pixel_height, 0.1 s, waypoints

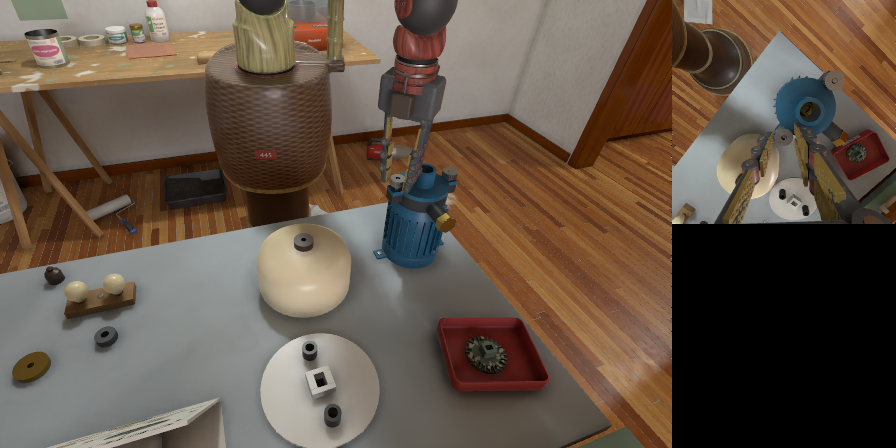R 126 379 594, 0 100 1, 88 0 -47, 33. Base. Camera 583, 2 64 76, 100 -3 0

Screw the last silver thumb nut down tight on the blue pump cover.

R398173204499416500500 B500500500
